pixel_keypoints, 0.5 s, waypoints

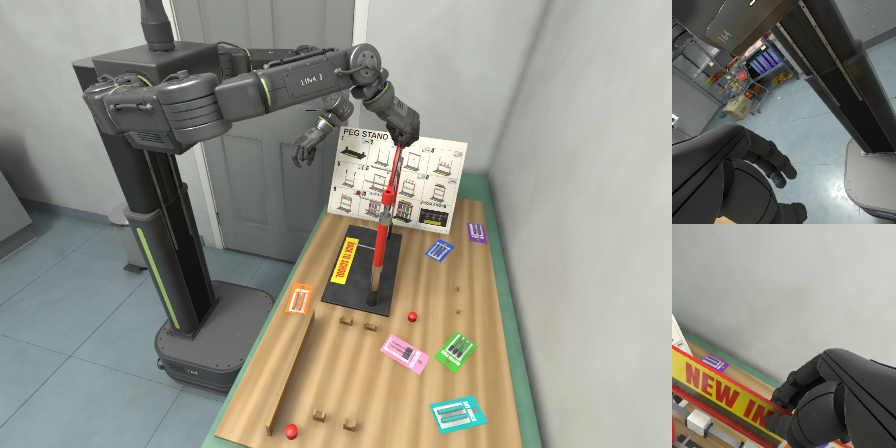R 143 -182 752, 4 57 82, 97 18 -18, 0, tips 14 33 104, 20 43 105, 7 44 102, -9 36 47, -18 35 43. L -101 -193 1066, -11 82 56, 86 -20 46, 21, tips 12 -23 105, 20 -57 106, 5 -57 105, -8 -34 55, -18 -33 50. Base. Camera 706, 4 -80 -60

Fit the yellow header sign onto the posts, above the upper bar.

R569316512t502525487i496486492m498491494r500499500l501499501 L470352500472406498462409502t500500500i500500500m500501500r500500500l500500500 B500500500
